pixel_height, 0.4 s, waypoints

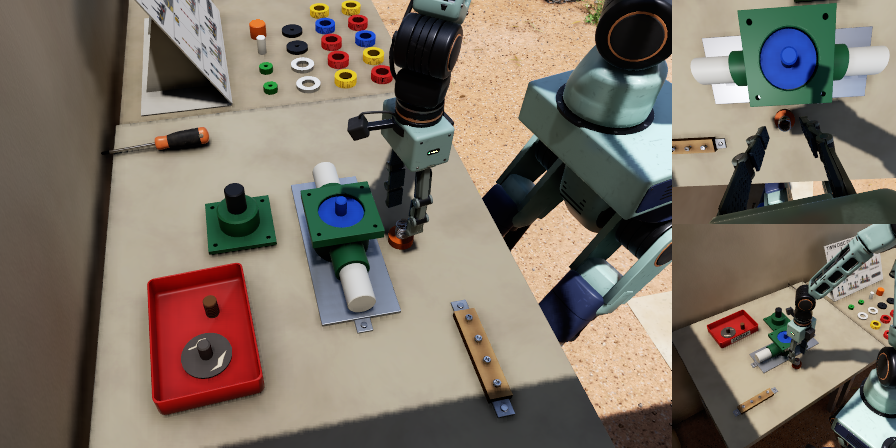R 111 641 617, -1 100 -1, -40 1 92, 56. Base. Camera 717, 0 74 67, 100 -1 0

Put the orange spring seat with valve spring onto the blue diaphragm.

R403227028501500500500
